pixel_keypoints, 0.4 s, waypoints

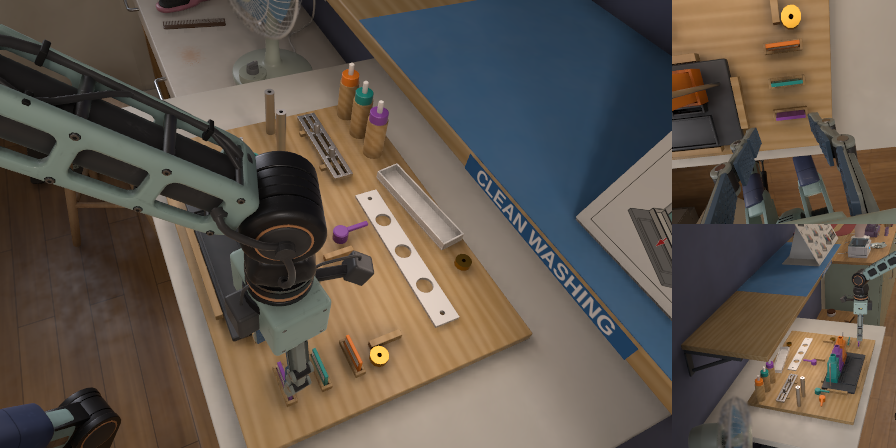R -70 160 600, -10 61 78, 54 69 -48, 66. Base. Camera 671, 8 -62 -78

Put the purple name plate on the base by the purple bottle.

R441642503430666506454760497 B500500500
